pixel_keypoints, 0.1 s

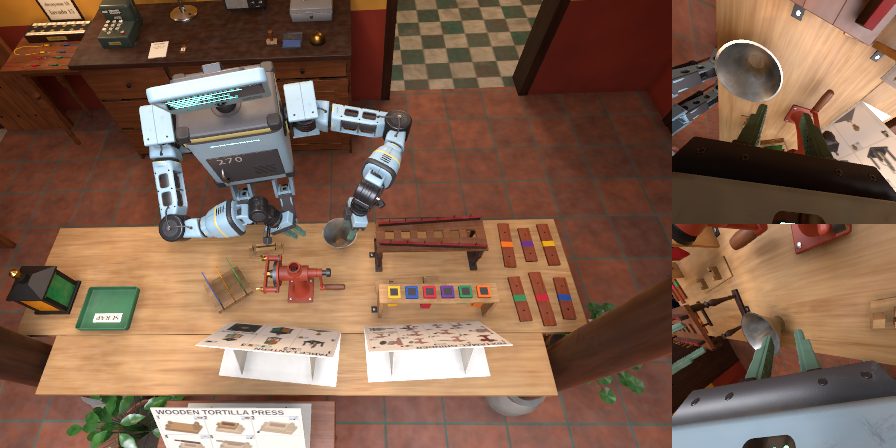R -141 39 1483, 60 43 68, -80 28 52, 30. L 48 22 1425, -25 59 77, 15 81 -57, 46. Base. Camera 1454, -5 -51 -86

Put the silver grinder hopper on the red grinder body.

R440493500 L522477500514519500510497500 B500500554
